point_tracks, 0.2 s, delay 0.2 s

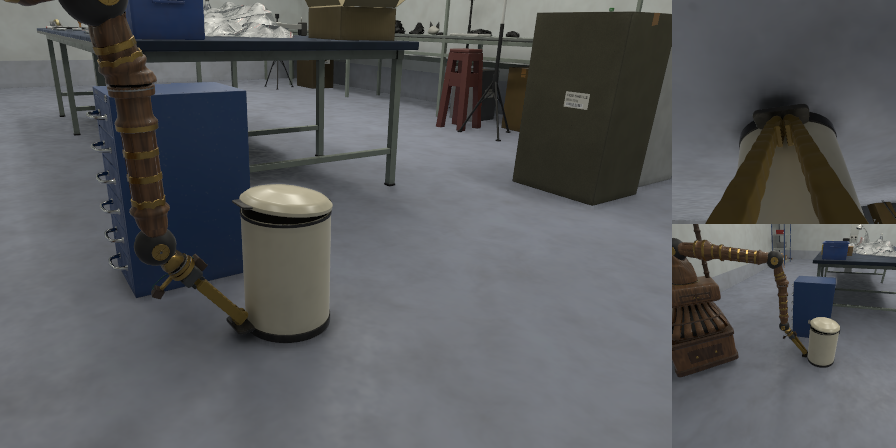R -270 249 1414, 50 62 61, -56 -30 77, 0. Camera 809, 2 -93 -36
0: (208.6, 290.0, 1.341)
1: (238.3, 315.2, 1.407)
2: (235.2, 312.0, 1.422)

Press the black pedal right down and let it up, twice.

0: (209.1, 296.4, 1.348)
1: (238.6, 321.2, 1.413)
2: (235.6, 317.9, 1.429)
